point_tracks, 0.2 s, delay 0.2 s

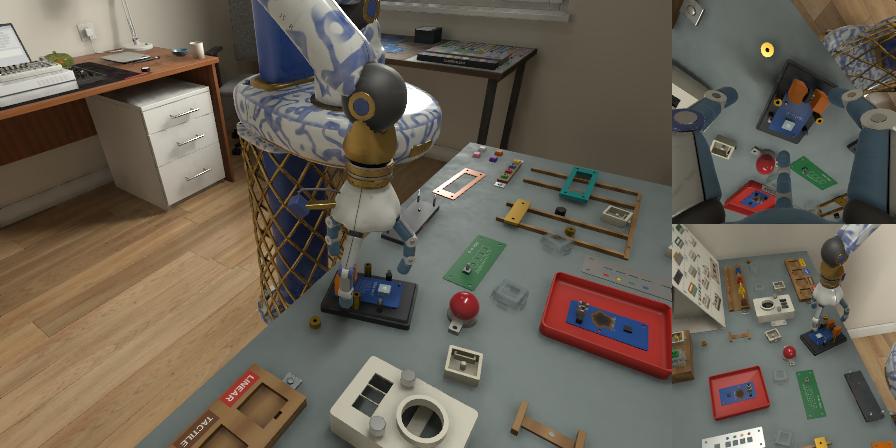R 38 66 612, -2 83 56, 36 -51 78, 111, tips 0 -65 147, 54 31 147, -54 31 147. Base. Camera 480, -2 -83 -56
0: (365.9, 197.5, 0.546)
1: (345.5, 297.2, 0.562)
2: (373.6, 243.7, 0.663)
3: (0.000, -0.065, 0.147)
4: (0.054, 0.031, 0.147)
5: (-0.054, 0.031, 0.147)
base: (0.000, 0.000, 0.000)

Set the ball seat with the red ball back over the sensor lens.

0: (389.2, 199.2, 0.543)
1: (367.1, 290.5, 0.574)
2: (395.2, 252.2, 0.646)
3: (0.000, -0.053, 0.147)
4: (0.038, 0.021, 0.145)
5: (-0.038, 0.022, 0.145)
